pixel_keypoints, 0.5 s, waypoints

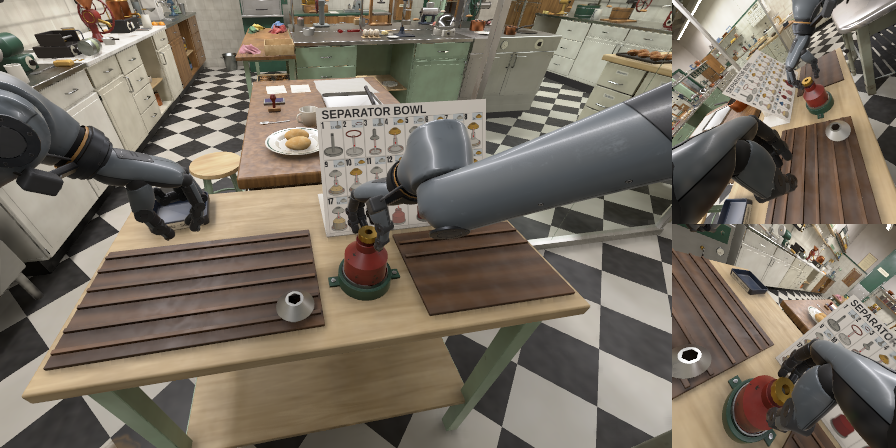R 60 18 546, 1 78 63, -50 -54 68, 44, tips 17 16 123, 26 77 125, 6 77 124, -15 77 121. L -242 3 461, 0 77 64, -75 43 -51, 19, tips 17 -29 124, 25 -65 125, 6 -64 124, -13 -40 67. Base. Head 3 40. Camera 494, 0 -77 -64

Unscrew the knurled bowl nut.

R535426504527529496534494511t500500500i500500500m500500500 L314394501330509498358491503t500500500i500500499m500500500r500500500 B500500500 E499500
